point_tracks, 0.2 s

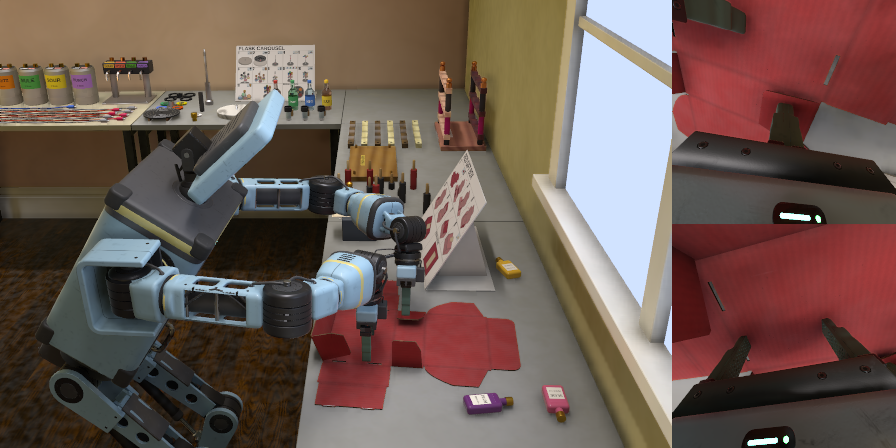R 78 287 1756, 3 91 42, 12 -42 90, 100. L 179 222 1864, -2 99 11, 13 -10 99, 0. Base. Camera 1010, -2 -91 -42
0: (367.0, 298.9, 1.706)
1: (365.3, 356.5, 1.702)
2: (369.2, 328.4, 1.810)
10: (406.1, 263.2, 1.852)
11: (404.9, 308.7, 1.874)
12: (404.6, 310.4, 1.854)
base: (0.000, 0.000, 0.000)

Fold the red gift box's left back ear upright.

0: (367.0, 303.5, 1.712)
1: (365.0, 361.0, 1.707)
2: (368.8, 332.9, 1.815)
10: (406.4, 268.2, 1.854)
11: (405.2, 313.4, 1.878)
12: (404.9, 315.2, 1.858)
